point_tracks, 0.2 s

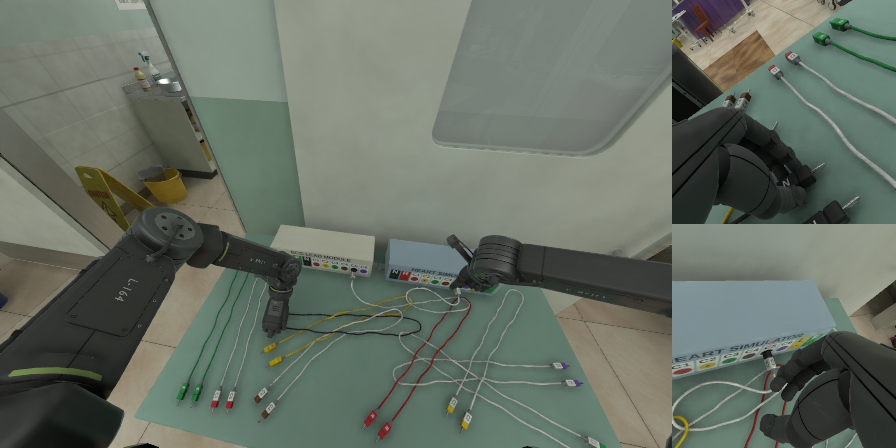R 313 155 579, -30 66 69, 84 -16 52, 19, tips 12 23 104, 19 55 105, 5 55 105, -9 34 55, -18 33 50. L -188 299 661, -15 68 72, 12 -71 70, 11, tips 12 -26 105, 20 -49 106, 6 -50 106, -8 -34 56, -18 -33 51. Base. Camera 693, 0 -70 -71
0: (492.5, 257.3, 0.497)
1: (451.7, 285.4, 0.569)
2: (460.2, 280.9, 0.589)
3: (0.012, 0.023, 0.104)
4: (0.019, 0.055, 0.105)
5: (0.005, 0.055, 0.105)
6: (-0.009, 0.034, 0.055)
7: (-0.018, 0.033, 0.050)
10: (268.8, 307.6, 0.575)
11: (272.9, 319.1, 0.671)
12: (269.6, 329.7, 0.650)
13: (0.012, -0.026, 0.105)
14: (0.020, -0.049, 0.106)
15: (0.006, -0.050, 0.106)
16: (-0.008, -0.034, 0.056)
17: (-0.018, -0.033, 0.051)
base: (0.000, 0.000, 0.000)

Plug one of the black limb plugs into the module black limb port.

0: (492.4, 257.2, 0.497)
1: (451.7, 285.3, 0.569)
2: (460.3, 280.8, 0.590)
7: (-0.018, 0.033, 0.049)
10: (268.8, 307.6, 0.575)
11: (272.4, 320.9, 0.668)
12: (270.2, 327.8, 0.654)
13: (0.014, -0.044, 0.098)
14: (0.018, -0.041, 0.102)
15: (0.005, -0.044, 0.102)
16: (-0.008, -0.034, 0.053)
17: (-0.018, -0.033, 0.049)
